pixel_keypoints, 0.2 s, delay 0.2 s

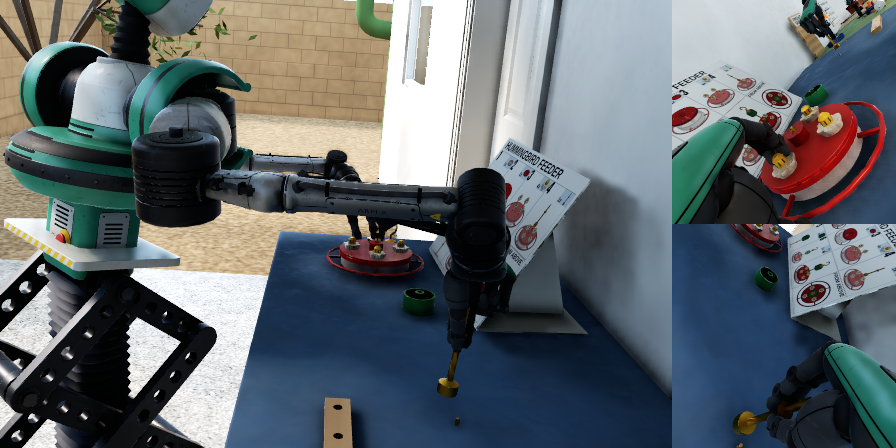R 152 139 838, -5 95 30, 30 -27 92, 0, tips 15 35 124, 23 50 125, 7 50 125, -10 41 58, -21 40 53. L 68 29 1461, 19 96 -18, -44 25 86, 62, tips 15 -10 124, 24 -87 125, 6 -88 125, -10 -43 56, -22 -42 50. Base. Camera 463, 7 -96 -27

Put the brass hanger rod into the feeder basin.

R609461607602591602600581605t500509497i499495498m499495497r499501499l500501499 L520444501523528496538517505t501489499i499506500m501507499r500500500l501501501 B500500500
